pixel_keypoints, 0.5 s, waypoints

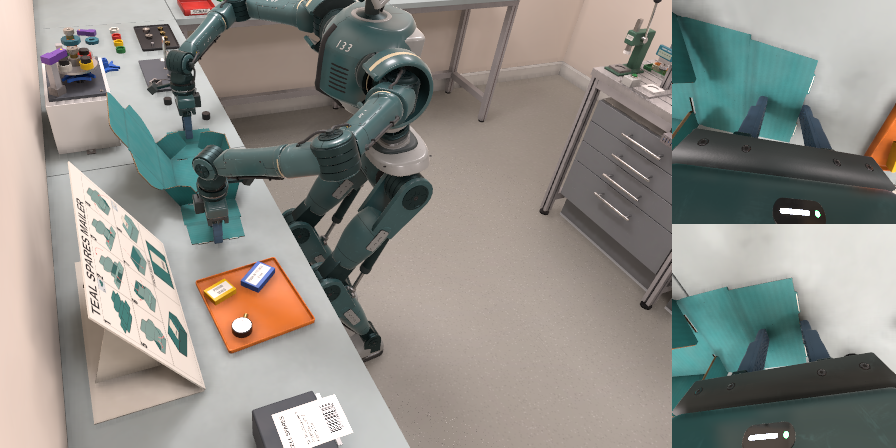R -445 -280 1686, -5 82 57, -34 -55 76, 45. L -289 15 1353, -9 70 70, 32 69 -65, 46. Base. Camera 915, 8 -76 -64

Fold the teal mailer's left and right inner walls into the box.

R348295491354359492351347489 L376441494382509497377484493 B500500500
